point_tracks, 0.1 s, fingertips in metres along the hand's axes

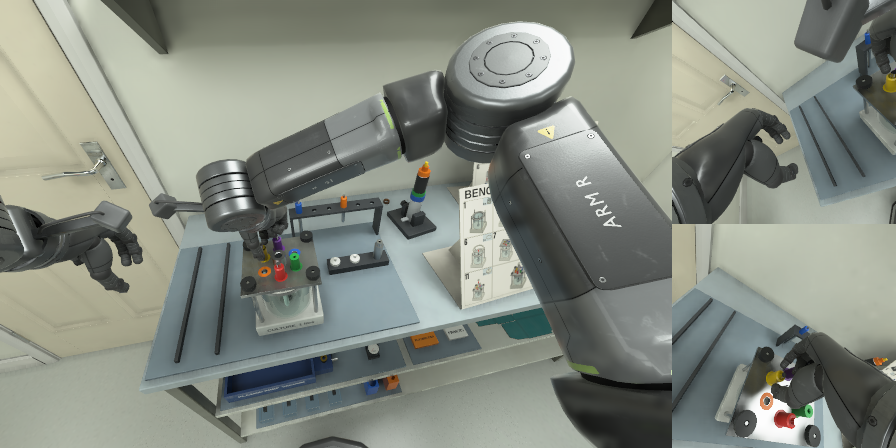R -147 46 529, 0 75 66, -4 -66 75, 16, tips 15 25 124, 15 69 126, 6 43 74, -10 41 66, -22 39 59. L -337 76 427, -1 73 68, 30 66 -69, 40, tips 15 -19 124, 24 -74 126, 6 -74 125, -10 -40 66, -21 -39 59. Base. Head -13 41. Camera 1405, 1 -73 -68
0: (249.0, 196.7, 0.451)
1: (259.9, 252.6, 0.516)
2: (263.0, 239.6, 0.543)
3 thumb: (0.015, 0.025, 0.124)
4 index: (0.015, 0.069, 0.126)
5 middle: (0.006, 0.043, 0.074)
6 ring: (-0.010, 0.041, 0.066)
7 little: (-0.022, 0.039, 0.059)
10: (76.5, 214.1, 0.345)
11: (120.4, 285.5, 0.406)
12: (129.8, 256.4, 0.448)
13 thumb: (0.015, -0.019, 0.124)
14 index: (0.024, -0.074, 0.126)
15 middle: (0.006, -0.074, 0.125)
16 ring: (-0.010, -0.040, 0.066)
17 little: (-0.021, -0.039, 0.059)
base: (0.000, 0.000, 0.000)
head: (-0.220, 0.721)

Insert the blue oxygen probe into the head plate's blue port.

0: (247.4, 181.9, 0.437)
1: (258.5, 242.8, 0.500)
2: (262.6, 227.2, 0.533)
3 thumb: (0.015, 0.020, 0.124)
4 index: (0.015, 0.074, 0.126)
5 middle: (0.006, 0.044, 0.074)
7 little: (-0.021, 0.039, 0.060)
10: (76.5, 214.1, 0.344)
11: (120.4, 285.5, 0.406)
12: (129.7, 256.4, 0.447)
head: (-0.217, 0.721)
